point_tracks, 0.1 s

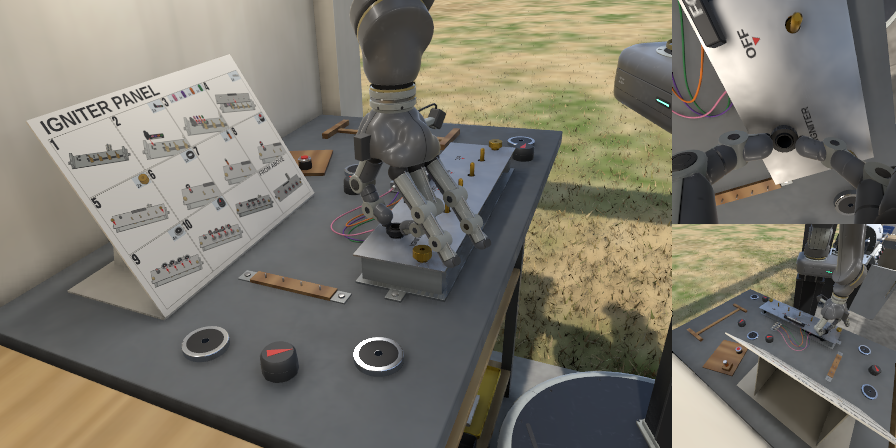R 87 4 778, 7 89 46, 64 31 -70, 22, tips 0 -23 158, 30 125 157, 0 22 161, -30 124 157. Base. Camera 428, -8 -89 -46
0: (393.0, 146.3, 0.723)
1: (384.9, 221.0, 0.793)
2: (405.6, 230.1, 0.764)
3: (0.000, -0.023, 0.158)
4: (0.030, 0.125, 0.157)
5: (0.000, 0.022, 0.161)
6: (-0.030, 0.124, 0.157)
base: (0.000, 0.000, 0.000)

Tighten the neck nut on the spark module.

0: (393.6, 146.2, 0.724)
1: (386.8, 224.3, 0.784)
2: (404.5, 226.4, 0.774)
3: (0.000, -0.019, 0.155)
4: (0.030, 0.124, 0.157)
5: (0.000, 0.015, 0.157)
